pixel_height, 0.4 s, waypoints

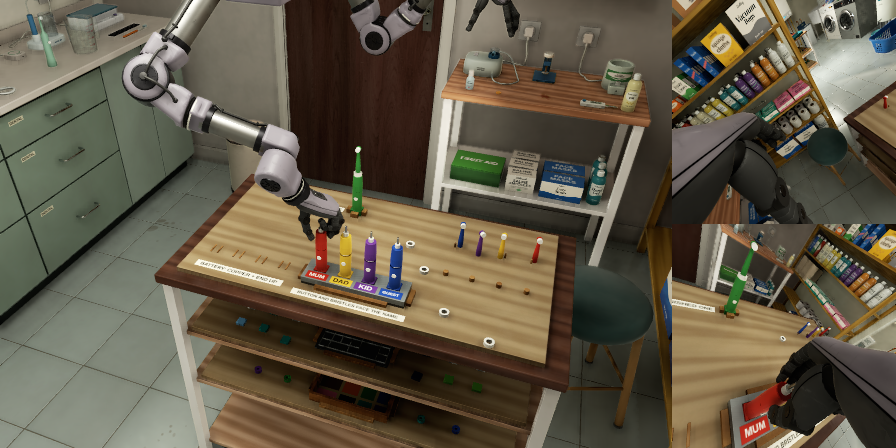R -36 808 1101, 0 100 -2, 91 1 41, 28, tips 15 25 124, 22 68 125, 5 69 125, -11 40 66, -27 38 59. L 431 492 1631, 0 100 0, -94 0 35, 96, tips 15 12 123, 26 -105 124, 5 -106 125, -16 -106 122, -40 -102 103. Base. Camera 953, 0 58 82, 100 0 0

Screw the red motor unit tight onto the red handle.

R320231147502468500490t500505499i500495499m500494499r500500500l500500500 L490028461 B500500500
